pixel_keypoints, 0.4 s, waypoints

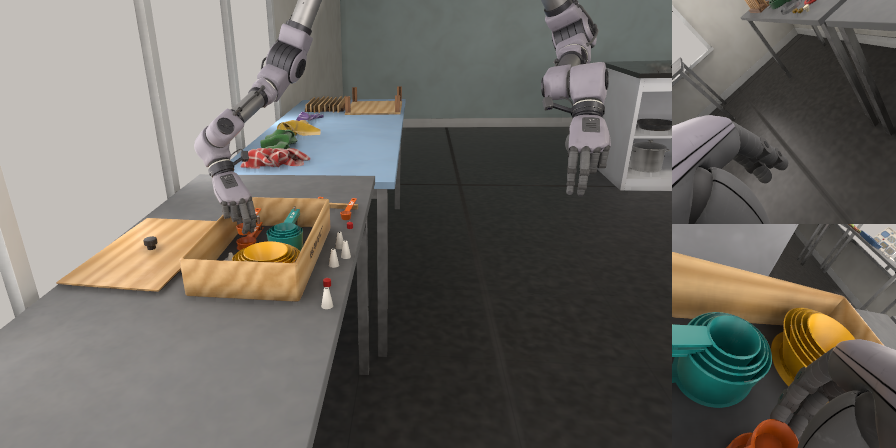R -234 2 1325, 6 91 41, 55 32 -77, 35, tips 16 20 125, 23 72 126, 5 70 126, -12 41 60, -27 39 55. L 512 -93 1120, 3 92 39, 31 -38 87, 96, tips 15 10 123, 26 -104 125, 5 -104 125, -11 -40 66, -27 -38 59. Base. Camera 573, -4 -92 -38

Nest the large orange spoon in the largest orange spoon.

R403446505406507500411515509t499505499i500497499m500497499r500500500l500500500 L743352501732423500737447500t500500500i500500500m500501500r500500500l500500500 B500500500
